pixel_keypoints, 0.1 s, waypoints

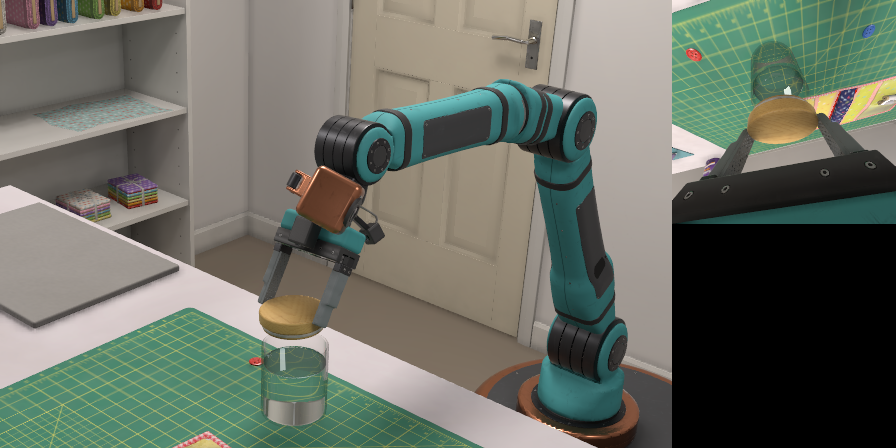R -55 109 1340, -35 93 -9, 76 23 -61, 88. Camera 783, 4 -92 -39

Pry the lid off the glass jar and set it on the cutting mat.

R446488515389599512441628517
